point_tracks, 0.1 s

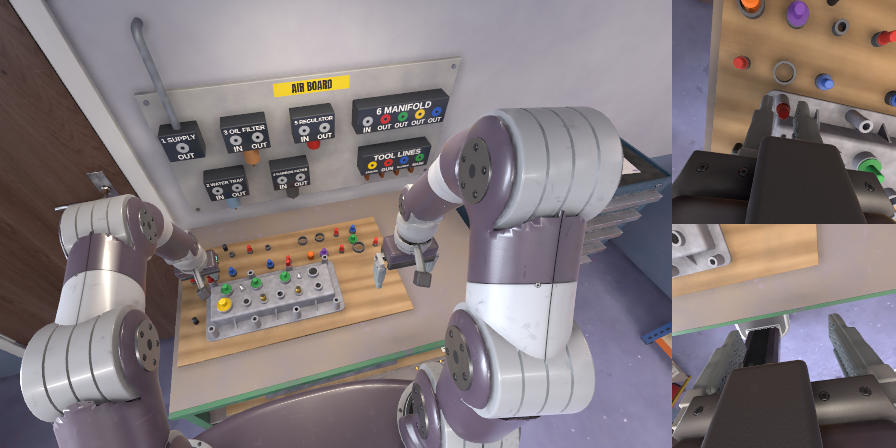R 141 112 691, 0 65 76, 97 -17 15, 94. L -355 144 885, -8 42 90, 96 -22 19, 25. Base. Camera 851, 0 -65 -76
0: (410.1, 241.0, 0.600)
1: (375.1, 279.7, 0.683)
2: (424.6, 269.4, 0.700)
10: (193.5, 261.2, 0.777)
11: (215.8, 272.8, 0.889)
12: (198.9, 276.9, 0.881)
base: (0.000, 0.000, 0.000)

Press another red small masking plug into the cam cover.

0: (410.4, 241.3, 0.600)
1: (375.3, 279.9, 0.683)
2: (424.9, 269.5, 0.699)
10: (182.8, 253.4, 0.768)
11: (206.8, 266.8, 0.879)
12: (189.7, 271.1, 0.871)
